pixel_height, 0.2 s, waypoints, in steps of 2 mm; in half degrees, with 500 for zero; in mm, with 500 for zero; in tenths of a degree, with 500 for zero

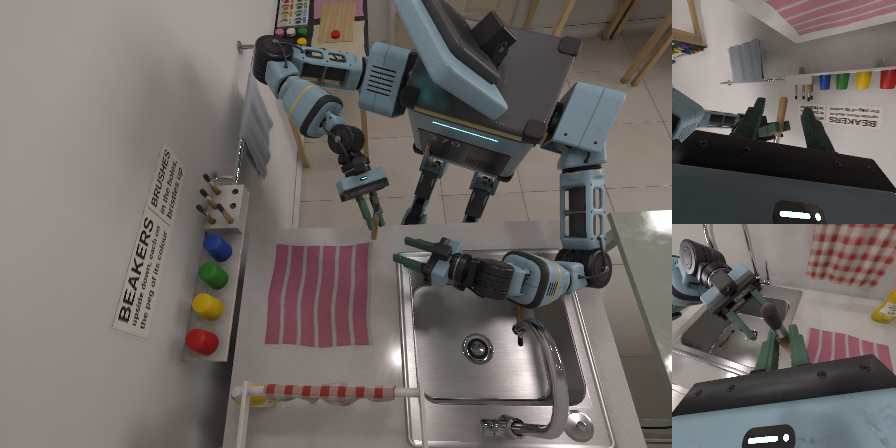R 6 797 398, 29 44 -85, -91 -16 -39, 15. L 70 850 348, -85 26 46, -53 -28 -80, 51. Base. Camera 1975, -10 89 45, 99 11 0

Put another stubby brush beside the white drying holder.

R362219591501516498498 L413254552486503495506 B500500500
